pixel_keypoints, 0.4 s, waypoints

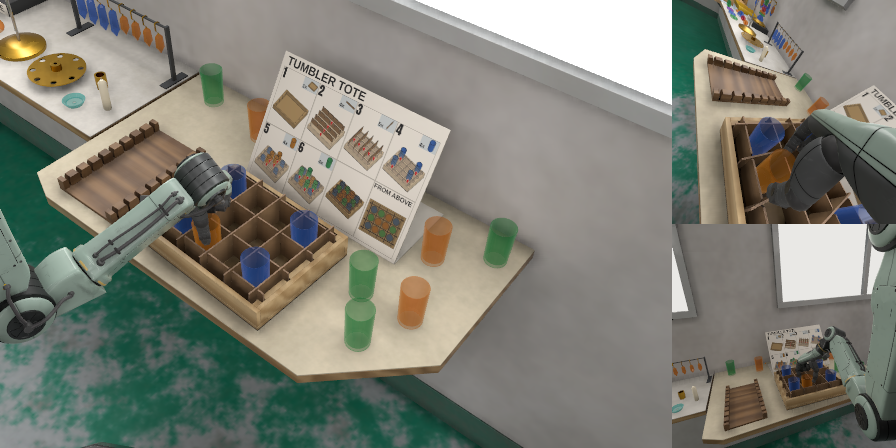R -255 0 1461, -3 70 72, -6 -72 69, 31, tips 19 21 149, 19 89 149, 8 54 76, -13 51 67. Base. Camera 1160, 3 -70 -72

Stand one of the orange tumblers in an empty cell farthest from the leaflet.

R365432501370511502371488500i500500500m500500500r500499501 B500500500
